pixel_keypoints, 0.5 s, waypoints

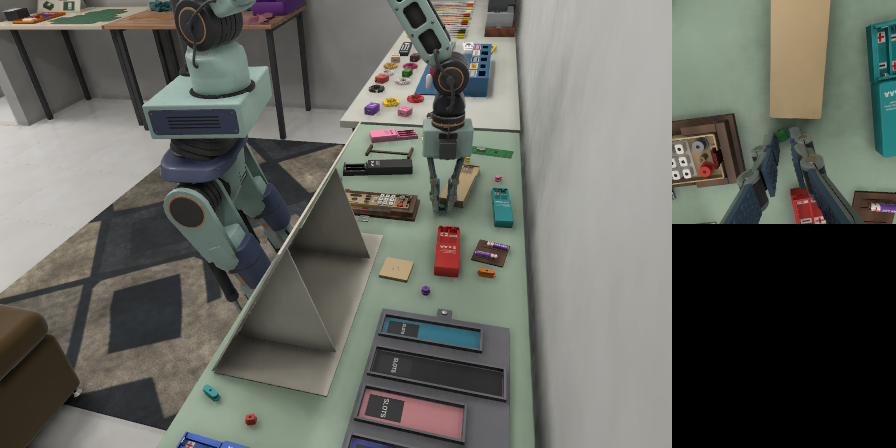R 233 -47 1042, 7 83 56, 99 3 -16, 15. Base. Camera 588, -6 -83 -56

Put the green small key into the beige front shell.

R608407465598480471611486463 B500500500
